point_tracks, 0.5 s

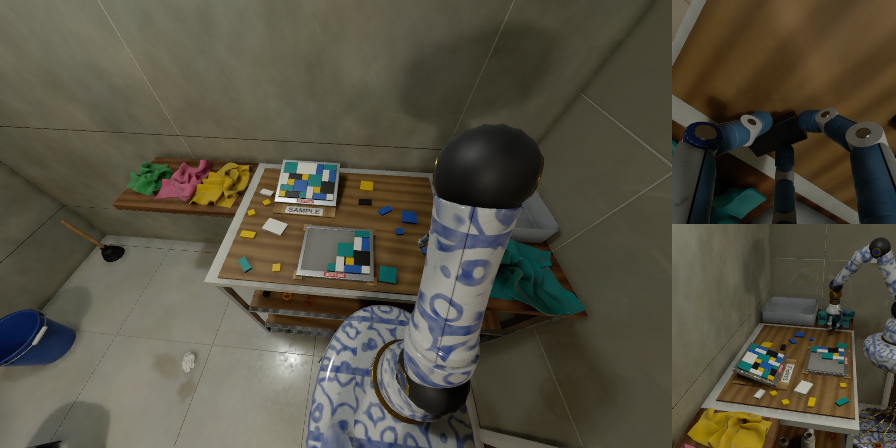R 315 99 724, 1 61 79, -11 -79 61, 28, tips 0 -20 147, 19 11 147, -20 12 148. Base. Head 6 53. Camera 703, 0 -60 -80
0: (446.9, 232.1, 0.628)
1: (435.2, 260.1, 0.709)
2: (429.7, 247.2, 0.738)
3: (0.000, -0.020, 0.147)
4: (0.019, 0.011, 0.147)
5: (-0.020, 0.012, 0.148)
base: (0.000, 0.000, 0.000)
head: (0.105, 0.922)

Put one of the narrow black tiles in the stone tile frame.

0: (407.0, 231.1, 0.623)
1: (399.6, 258.3, 0.706)
2: (395.8, 249.8, 0.726)
3: (0.000, -0.012, 0.144)
4: (0.014, 0.008, 0.144)
5: (-0.011, 0.003, 0.144)
